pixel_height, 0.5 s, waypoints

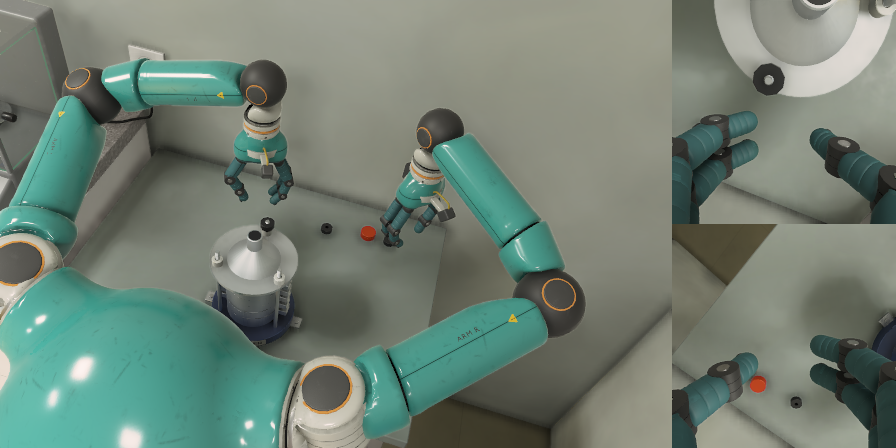R 228 774 693, 0 100 -1, -85 0 -52, 37, tips 0 -28 145, 12 27 146, -12 27 147. L -50 759 742, -1 100 -3, -99 -1 -17, 37, tips 0 27 146, 12 -27 146, -12 -26 146. Base. Camera 999, 9 74 67, 99 -12 0

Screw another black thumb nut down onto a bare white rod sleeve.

R401228155501478500501t500500500i500500500m500500500 L242159257502456500501t500500500i500500500m500499500
